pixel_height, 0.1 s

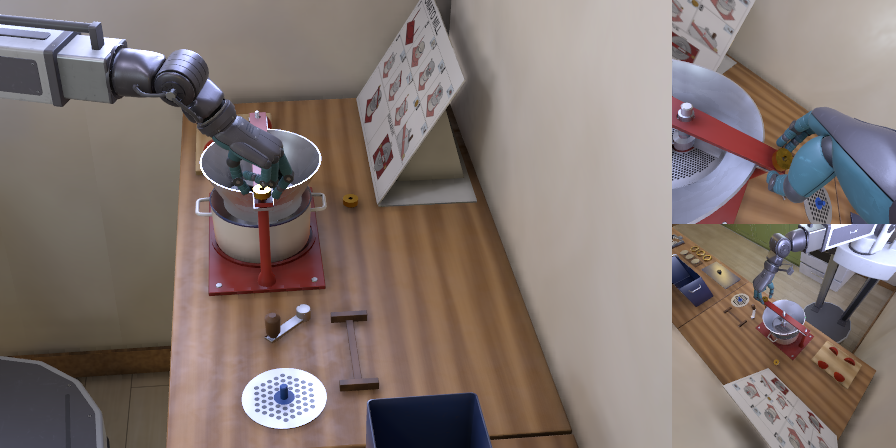R -124 944 1427, -1 100 0, 100 1 -9, 36, tips 15 22 122, 24 73 123, 7 73 123, -9 31 78, -18 32 70. Base. Camera 1142, 0 58 81, 100 0 0

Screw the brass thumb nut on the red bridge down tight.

R260187199500444499499t500499499i500500500m500500500r500500499l500500501 B500500500
